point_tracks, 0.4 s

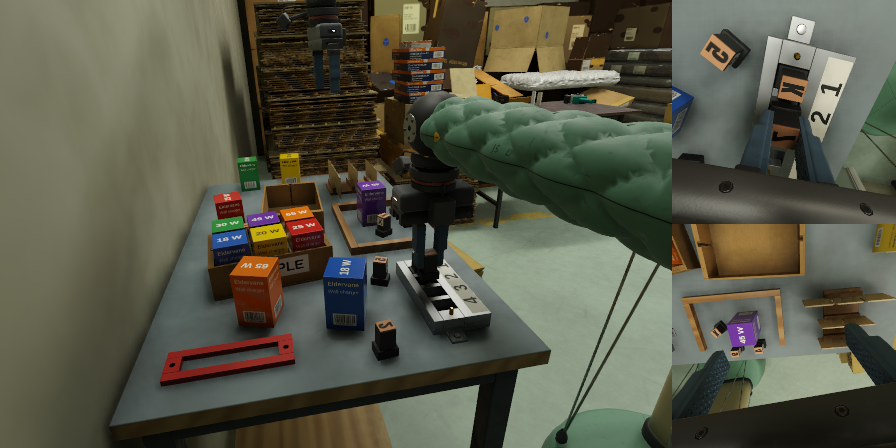R -21 -314 860, 5 91 41, -31 -38 87, 110. L 147 54 605, 5 91 42, 98 -11 14, 21. Camera 372, -5 -91 -41
0: (322.6, 24.6, 0.810)
1: (334.7, 86.1, 0.803)
2: (318.2, 82.6, 0.916)
10: (432.0, 185.5, 0.555)
11: (439.6, 255.5, 0.608)
12: (415.3, 258.7, 0.602)

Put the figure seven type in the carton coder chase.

0: (322.7, 24.5, 0.810)
1: (334.8, 86.0, 0.803)
2: (318.3, 82.6, 0.916)
10: (431.5, 188.3, 0.556)
11: (433.2, 258.7, 0.608)
12: (421.1, 260.3, 0.605)
